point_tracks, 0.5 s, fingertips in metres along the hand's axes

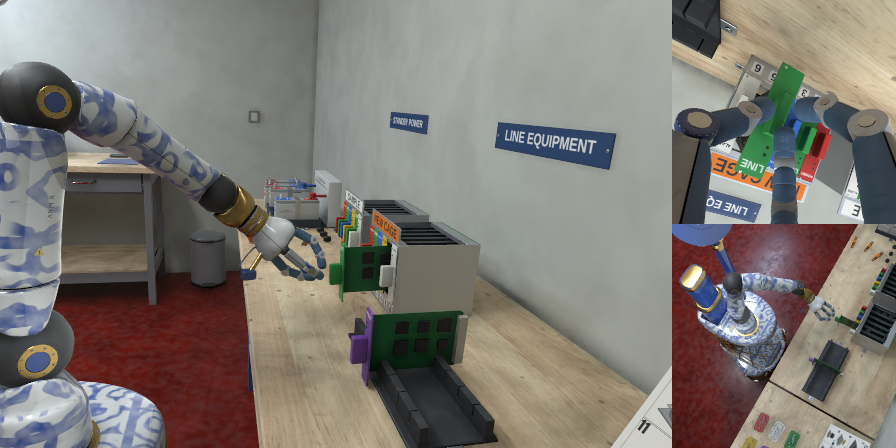R -41 94 969, 72 61 35, -23 -26 94, 18, tips 0 -17 147, 15 9 146, -14 9 147. Base. Camera 432, 5 -97 -25
0: (269.6, 234.1, 0.927)
1: (316.6, 273.0, 0.951)
2: (313.0, 266.4, 0.987)
3 thumb: (0.000, -0.017, 0.147)
4 index: (0.015, 0.009, 0.146)
5 middle: (-0.014, 0.009, 0.147)
base: (0.000, 0.000, 0.000)

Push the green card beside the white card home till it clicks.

0: (288.5, 234.2, 0.937)
1: (333.9, 271.3, 0.967)
2: (331.3, 267.3, 0.989)
3 thumb: (0.000, -0.009, 0.147)
4 index: (0.009, 0.005, 0.146)
5 middle: (-0.007, 0.004, 0.146)
